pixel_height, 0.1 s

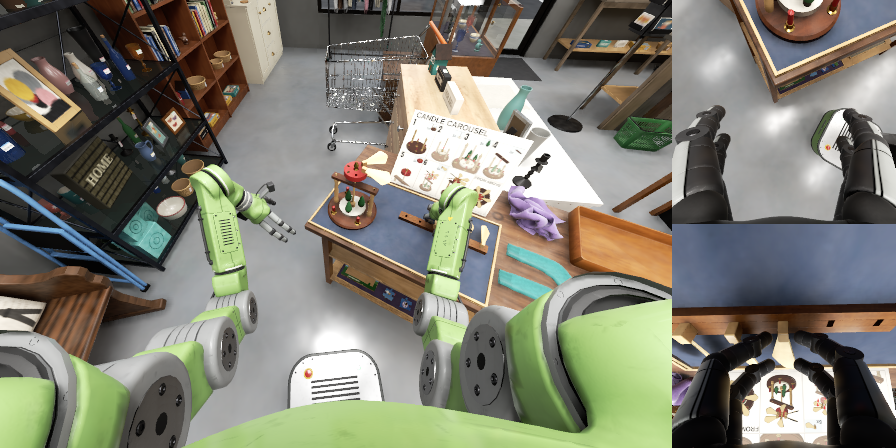R 384 682 493, 23 89 40, -87 0 49, 23, tips 18 -20 147, 18 19 147, -18 19 147, -18 -19 146. L -193 608 438, 40 89 23, 56 -3 -83, 126, tips 18 74 147, 18 -74 147, -18 -74 147, -18 74 147. Base. Camera 735, 0 82 57, 100 0 0

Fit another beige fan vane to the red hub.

R437219053500500500498t500502500i500499500m500499500r500501500 L277219128 B500500500
